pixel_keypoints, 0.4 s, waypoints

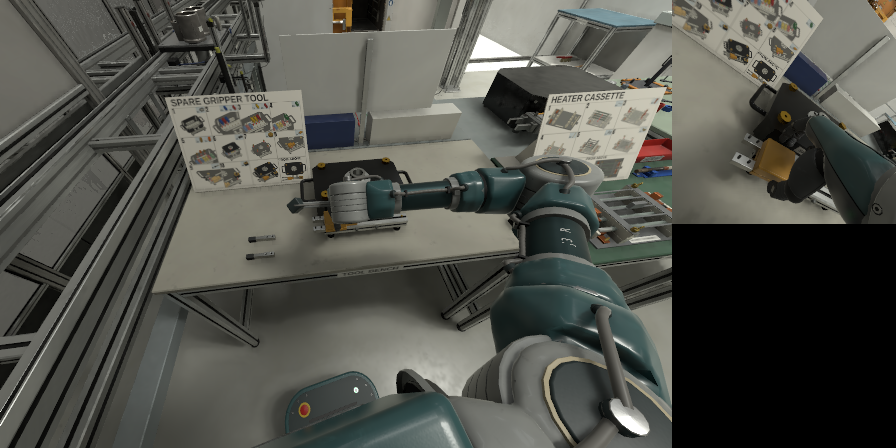R -1 -22 624, -1 53 85, -7 -84 53, 60, tips 13 9 124, 24 84 125, 7 85 125, -10 41 59, -22 41 53. Base. Head -17 52. Camera 1422, 0 -61 -79

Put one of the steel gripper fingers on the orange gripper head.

R480417420484481441483457422t502515500i499486500m500485500r500499507l501498506 B500500500
